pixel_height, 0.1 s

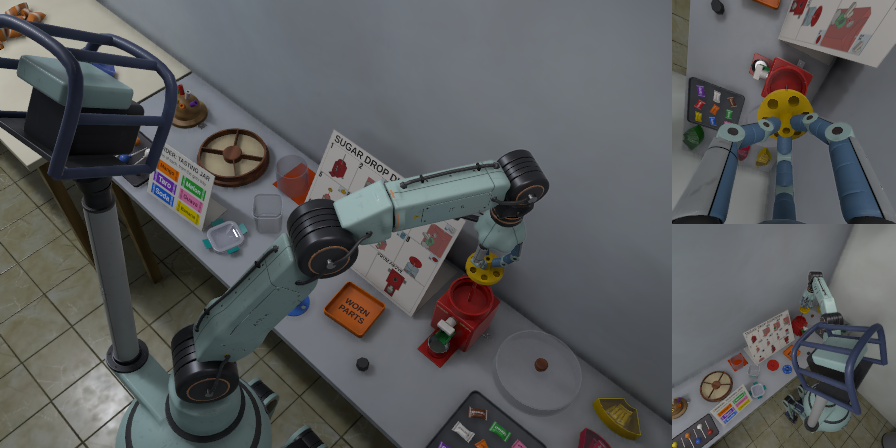R 316 1020 674, 0 100 1, 77 -1 64, 13, tips 0 -12 146, 14 8 146, -12 7 146. Base. Camera 1324, 1 80 60, 100 -1 0

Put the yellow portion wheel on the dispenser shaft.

R484258296500500500488t500506497i490494495m509497496
